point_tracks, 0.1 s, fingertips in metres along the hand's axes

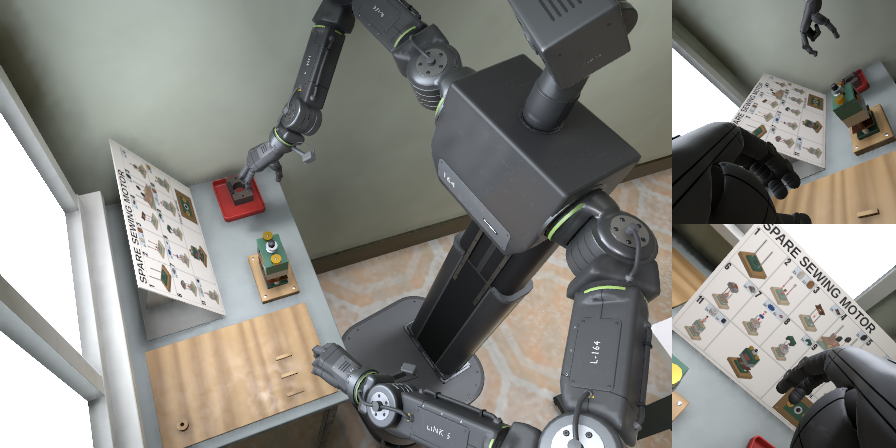R -175 -101 1234, -8 55 83, -93 25 -26, 60, tips 13 3 105, 20 76 105, 5 75 105, -8 34 56, -18 33 50. L -13 268 980, -28 35 89, 66 74 -8, 19, tips 13 -23 105, 20 -55 106, 6 -55 105, -8 -34 55, -18 -33 50. Base. Camera 1220, 8 -55 -83
0: (260.3, 147.3, 1.134)
1: (278.4, 177.2, 1.244)
2: (246.1, 184.9, 1.223)
3 thumb: (0.013, 0.003, 0.105)
4 index: (0.020, 0.076, 0.105)
5 middle: (0.005, 0.075, 0.105)
6 ring: (-0.008, 0.034, 0.056)
7 little: (-0.018, 0.033, 0.050)
10: (347.5, 355.8, 0.873)
11: (335.2, 371.1, 0.979)
12: (321.5, 355.3, 0.982)
13 thumb: (0.013, -0.023, 0.105)
14 index: (0.020, -0.055, 0.106)
15 middle: (0.006, -0.055, 0.105)
16 ring: (-0.008, -0.034, 0.055)
17 little: (-0.018, -0.033, 0.050)
base: (0.000, 0.000, 0.000)

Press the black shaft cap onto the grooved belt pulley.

done
